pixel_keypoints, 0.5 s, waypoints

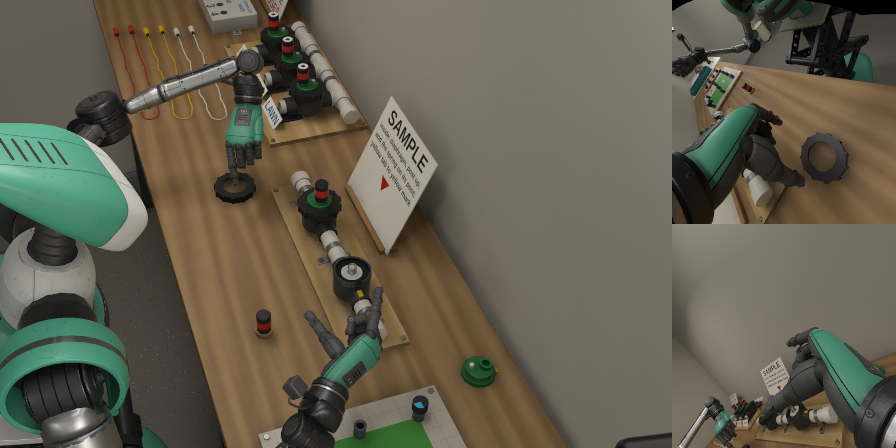R 14 129 1395, -20 -73 66, 94 -33 -9, 71, tips 15 -12 123, 15 105 124, 6 43 75, -10 40 66, -21 39 60. L -206 -128 1902, 2 73 68, 16 -68 72, 62, tips 15 5 125, 15 -99 126, 6 -43 74, -10 -41 66, -21 -39 60. Base. Camera 1317, 3 -72 -69

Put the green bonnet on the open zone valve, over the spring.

R524713500482632500534606500t500500500i501500500m500501500r500500500l500500500 L395358524403404524392442523t500501500i500500499m500500500l500500501 B500500500
